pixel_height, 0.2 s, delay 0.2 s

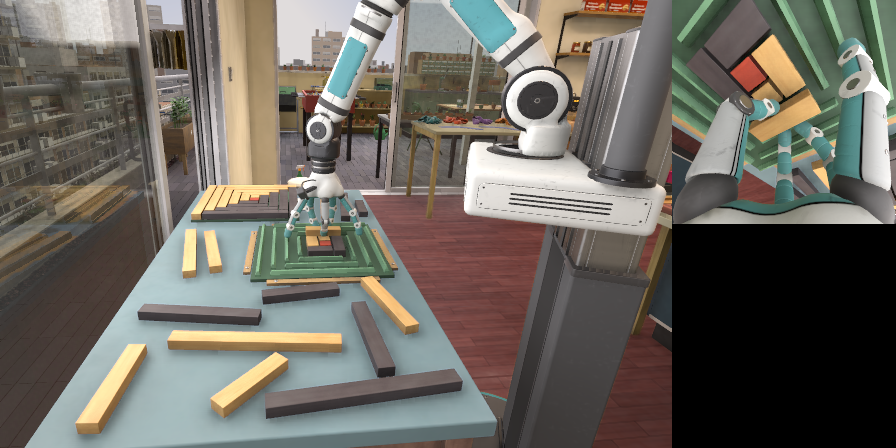R -23 383 975, 1 100 0, -13 0 99, 28, tips 0 -22 146, 89 -29 145, 11 18 146, -12 18 147, -89 -29 145. Base. Camera 424, 1 36 93, 100 -3 0

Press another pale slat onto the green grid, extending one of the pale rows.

R321223045500500500527t500487500i519494488m509509500r491510499l481494489 B500500500
